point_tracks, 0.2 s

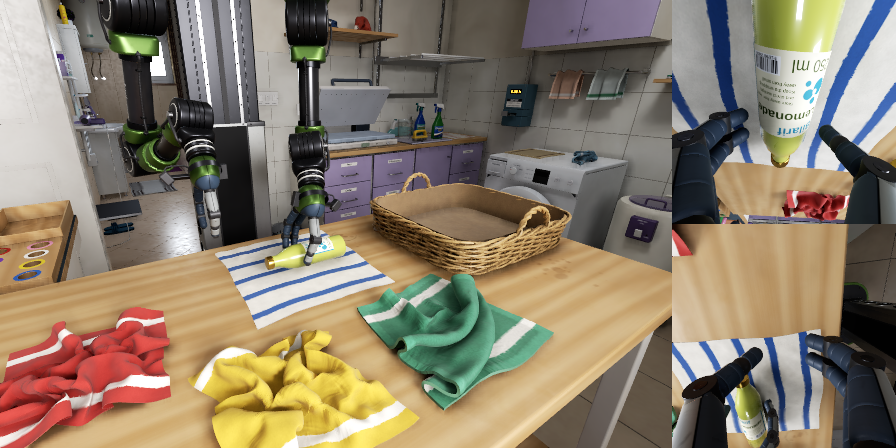R -275 3 765, 0 93 36, -51 -31 80, 46, tips 0 -32 146, 12 31 147, -12 31 147. L -85 59 790, -24 95 22, 51 31 -80, 77, tips 0 48 145, 12 -47 146, -12 -46 146. Base. Camera 1263, 0 -93 -36
0: (203.3, 170.8, 0.721)
1: (213.9, 229.4, 0.738)
2: (207.3, 219.9, 0.791)
3: (0.000, -0.032, 0.146)
4: (0.012, 0.031, 0.147)
5: (-0.012, 0.031, 0.147)
10: (309.4, 198.4, 0.763)
11: (307.2, 257.5, 0.751)
12: (289.2, 241.5, 0.829)
13: (0.000, 0.048, 0.145)
14: (0.012, -0.047, 0.146)
15: (-0.012, -0.046, 0.146)
base: (0.000, 0.000, 0.000)

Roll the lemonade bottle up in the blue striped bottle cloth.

0: (203.2, 170.7, 0.721)
1: (213.8, 229.4, 0.738)
2: (207.3, 219.9, 0.791)
3: (0.000, -0.033, 0.146)
10: (311.0, 187.8, 0.757)
11: (308.8, 247.2, 0.744)
12: (290.6, 232.1, 0.823)
15: (-0.012, -0.047, 0.146)
